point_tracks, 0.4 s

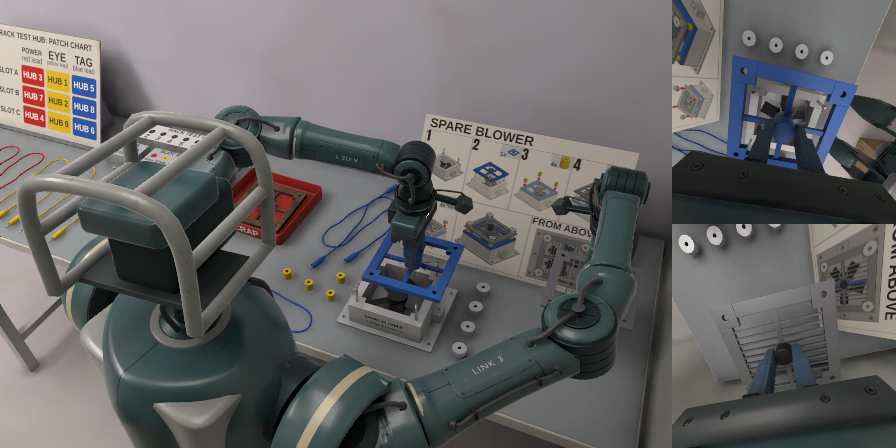R 456 99 1084, 7 74 67, 43 -63 65, 22. L 146 58 1144, 8 75 66, -44 62 -65, 29. Base. Camera 968, -7 -75 -66
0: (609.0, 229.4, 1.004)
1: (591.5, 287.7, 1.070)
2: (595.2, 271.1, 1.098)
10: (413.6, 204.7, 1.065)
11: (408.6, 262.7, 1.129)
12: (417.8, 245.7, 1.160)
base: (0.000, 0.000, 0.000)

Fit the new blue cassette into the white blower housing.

0: (608.9, 229.2, 1.003)
1: (591.8, 285.7, 1.073)
2: (594.8, 272.6, 1.095)
10: (401.0, 207.7, 1.080)
11: (397.3, 262.9, 1.147)
12: (404.8, 249.4, 1.172)
